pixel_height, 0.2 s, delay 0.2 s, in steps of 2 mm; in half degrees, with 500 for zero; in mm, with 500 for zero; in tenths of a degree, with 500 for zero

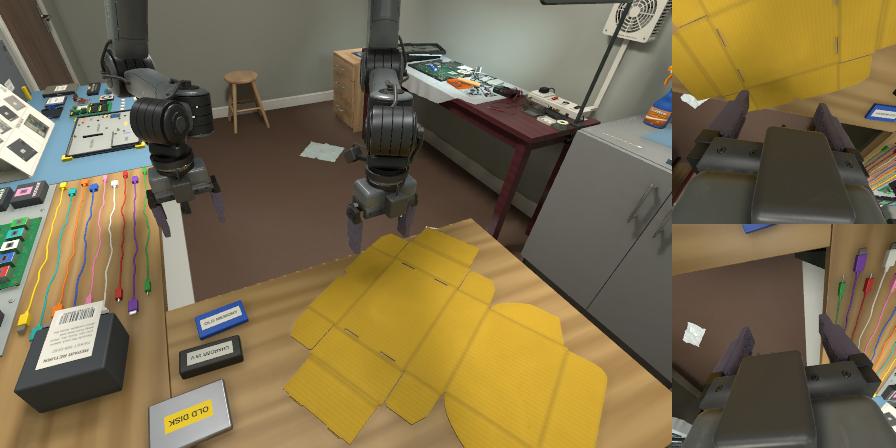R -283 447 548, 0 100 0, -90 0 -43, 94. L 81 438 492, 0 100 0, -90 0 -43, 94. Base. Camera 1437, 0 64 77, 100 0 0

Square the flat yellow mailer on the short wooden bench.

R192220495 L378236499 B496473566
